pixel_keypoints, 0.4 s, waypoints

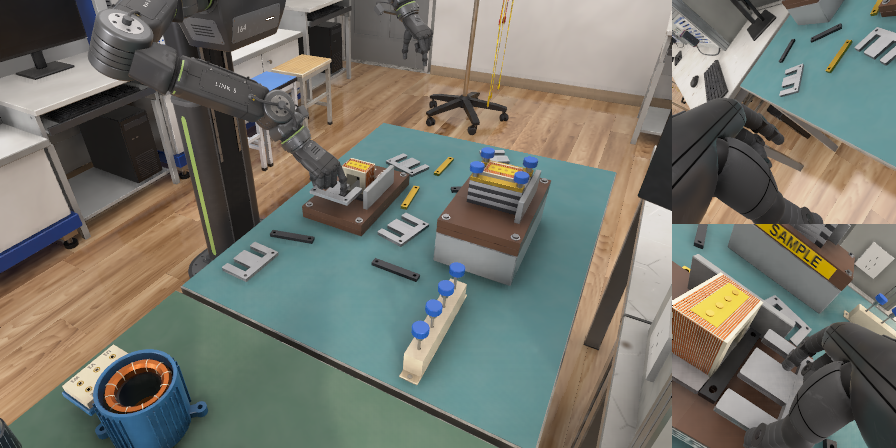R -16 -80 1049, 11 72 69, 85 29 -45, 39, tips 15 3 105, 15 73 105, 5 38 53, -8 36 47, -18 35 43. L 228 -477 1396, 3 81 59, -60 -45 66, 47, tips 12 2 104, 13 -79 106, 5 -36 62, -8 -33 55, -18 -32 50. Base. Camera 617, -3 -81 -58

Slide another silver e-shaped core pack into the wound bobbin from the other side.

R488382512487446507504453514t503539492i502463491m500500500r500500500l500499500 L580187500570249498585256502t500500500m500500500r500500500l500500499 B500500500
